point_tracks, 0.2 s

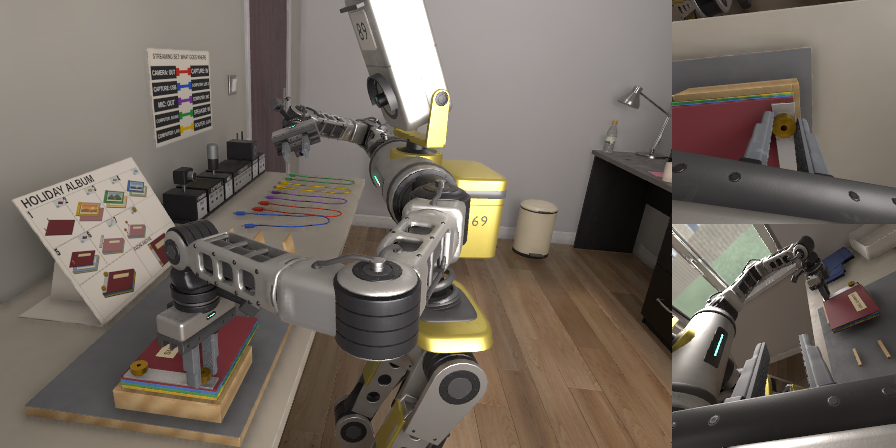R -91 -159 1046, 7 57 -82, -95 30 12, 35. L -202 224 691, -4 94 34, -45 29 -85, 24. Base. Camera 545, 4 -94 -34
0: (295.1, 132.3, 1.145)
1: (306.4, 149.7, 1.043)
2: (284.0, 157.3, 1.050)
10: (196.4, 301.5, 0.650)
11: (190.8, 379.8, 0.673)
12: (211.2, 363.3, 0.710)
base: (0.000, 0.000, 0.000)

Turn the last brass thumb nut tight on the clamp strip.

0: (295.1, 132.3, 1.145)
1: (306.3, 149.8, 1.043)
2: (284.0, 157.4, 1.050)
10: (196.4, 301.5, 0.650)
11: (188.1, 382.0, 0.668)
12: (213.6, 361.4, 0.715)
